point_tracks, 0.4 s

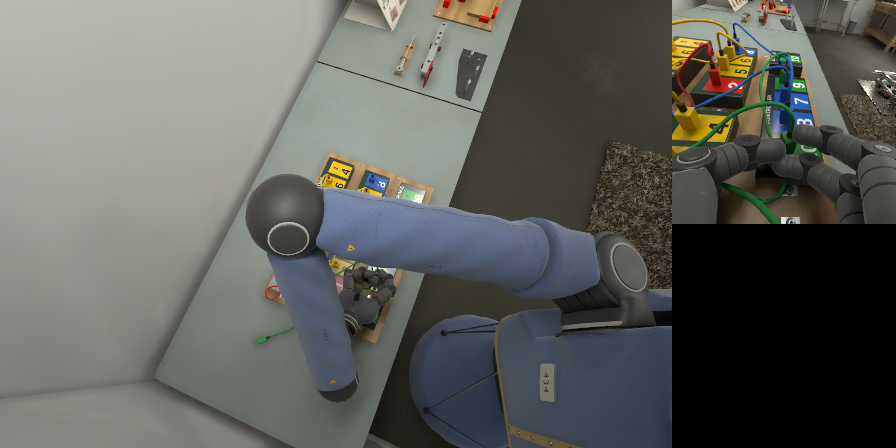R 108 137 1102, 43 -54 73, 89 37 -25, 0, tips 0 -10 158, 15 17 164, -15 -1 157. Base. Camera 2005, -5 -32 -95
0: (357.3, 302.1, 1.014)
1: (370.8, 271.1, 1.104)
2: (377.5, 274.0, 1.099)
3: (0.000, -0.010, 0.158)
4: (0.015, 0.017, 0.164)
5: (-0.015, -0.001, 0.157)
base: (0.000, 0.000, 0.000)

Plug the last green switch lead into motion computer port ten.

0: (355.6, 299.8, 1.013)
1: (371.0, 271.9, 1.107)
2: (377.5, 274.9, 1.100)
3: (0.000, 0.007, 0.146)
4: (0.015, -0.007, 0.150)
5: (-0.015, -0.009, 0.152)
